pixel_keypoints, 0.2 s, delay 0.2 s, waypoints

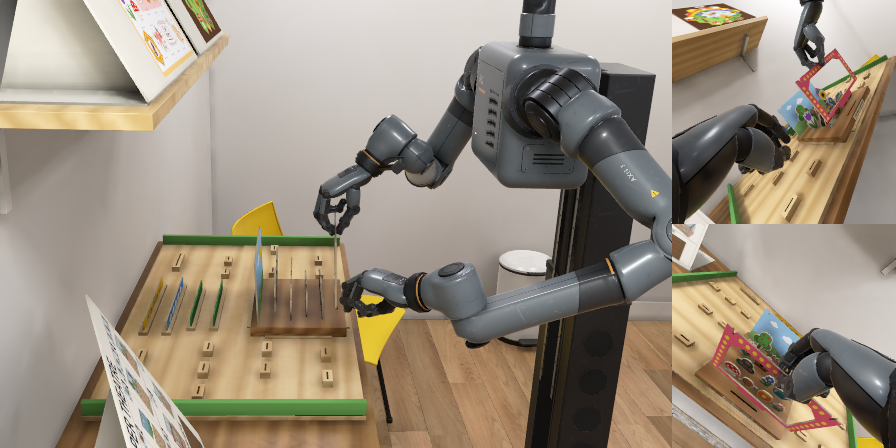R 3 10 1598, -6 95 31, -99 -1 -17, 0, tips 18 44 120, 25 59 122, 6 56 120, -12 33 67. L 48 160 1374, -44 69 57, 66 68 -31, 5, tips 19 -52 119, 26 -73 125, 6 -73 125, -12 -33 68. Base. Camera 704, 3 -95 -31

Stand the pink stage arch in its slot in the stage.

R505428501507512501498511501t504522488i499489495m500490494r500500500 L559566500530637501522626500t500500500i500500500m500500500r500500500 B500500500
